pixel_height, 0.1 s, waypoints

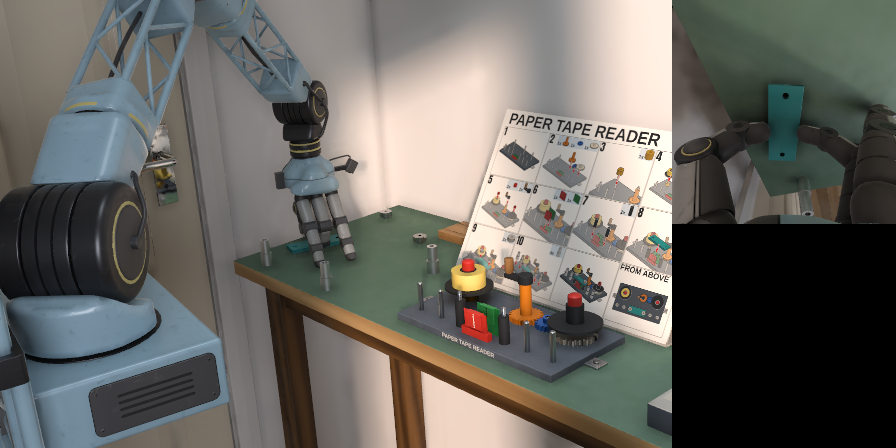R -98 611 1726, 0 100 -1, 34 -1 -94, 32, tips 0 -29 158, 30 113 167, 0 26 160, -30 110 168. Base. Camera 621, -3 32 95, 100 9 0

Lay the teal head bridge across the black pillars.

R317228060502522500485t500504499i500496502m500495499r500491505 B500500500
